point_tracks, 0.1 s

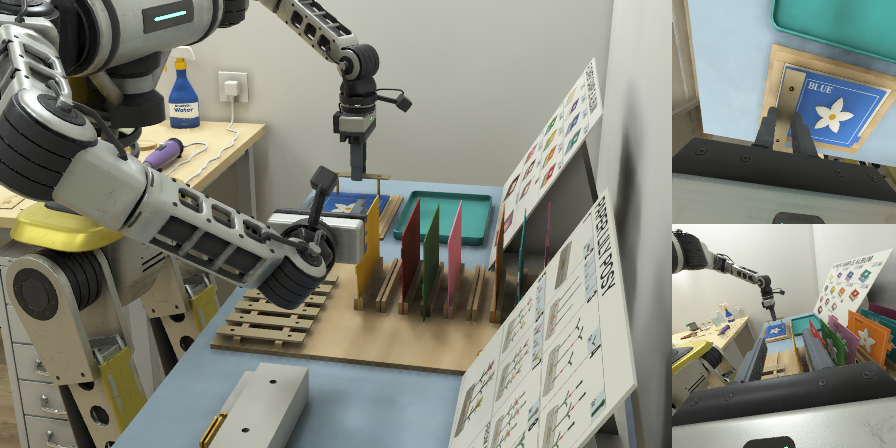R 1 -21 1153, 24 -35 90, 97 8 -23, 50. L 43 -99 1709, 1 93 37, -23 36 -90, 21. Base. Camera 585, -1 -93 -36
0: (311.3, 241.8, 1.044)
1: (309.4, 204.9, 1.161)
2: (362.6, 208.9, 1.145)
10: (357.2, 109.1, 1.665)
11: (355.3, 174.2, 1.691)
12: (359.8, 167.5, 1.728)
base: (0.000, 0.000, 0.000)

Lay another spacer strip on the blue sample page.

10: (357.2, 111.7, 1.667)
11: (356.5, 175.0, 1.702)
12: (358.7, 171.7, 1.720)
